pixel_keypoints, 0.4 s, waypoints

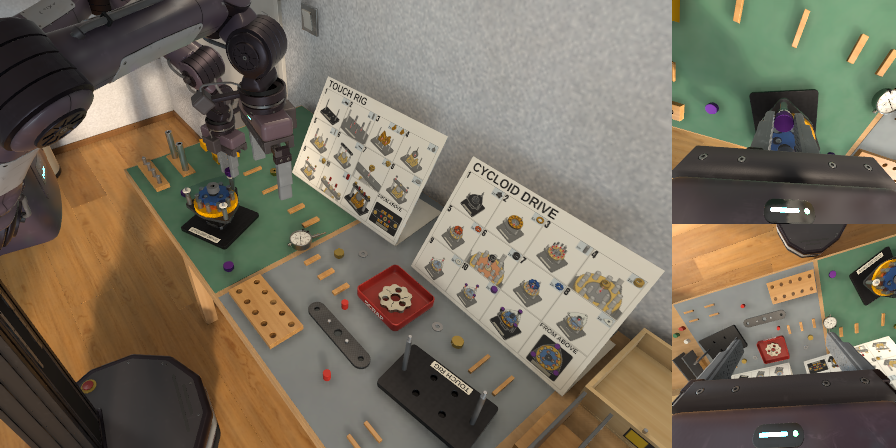R -107 -88 782, 0 73 68, -45 -61 65, 110. L -275 -141 1225, 0 73 68, 80 41 -44, 25. Base. Camera 869, 0 -73 -68

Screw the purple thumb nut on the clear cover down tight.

R427322499450453500421390499 L386358499393421501394414497 B500500500
